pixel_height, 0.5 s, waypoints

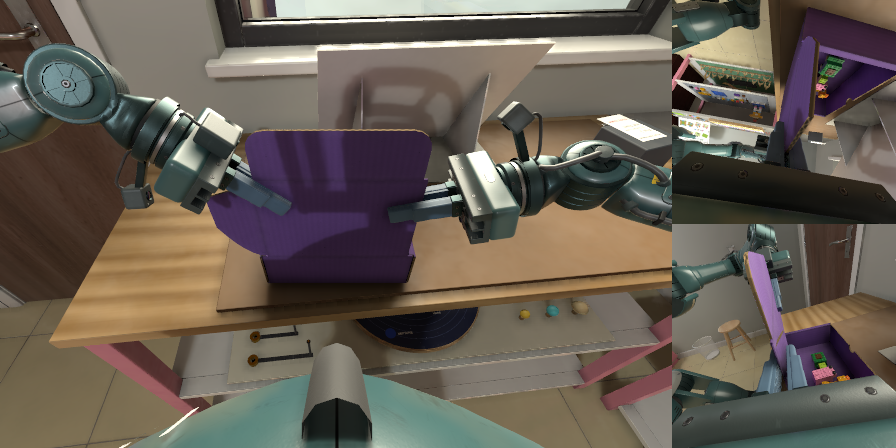R 77 257 279, -97 26 3, 3 -1 100, 9. L -69 242 276, 76 65 0, 1 -1 100, 3. Base. Head 0 46. Camera 428, 0 71 70, 100 0 0

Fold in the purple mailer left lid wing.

R394209168500500499499 L280206176499502500522 B501500500 E501499
